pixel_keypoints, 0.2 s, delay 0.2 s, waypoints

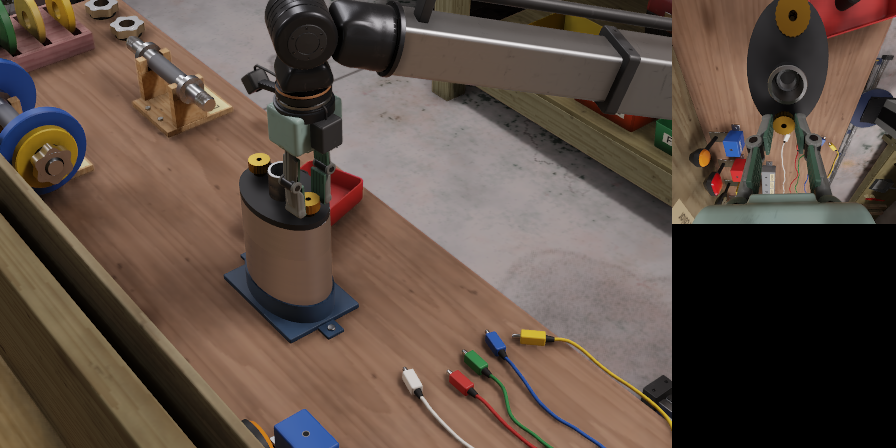R -33 -33 1341, 2 78 63, 73 -44 52, 28. Camera 1011, -2 -78 -63

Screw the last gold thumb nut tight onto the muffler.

R468331500455452514488462487
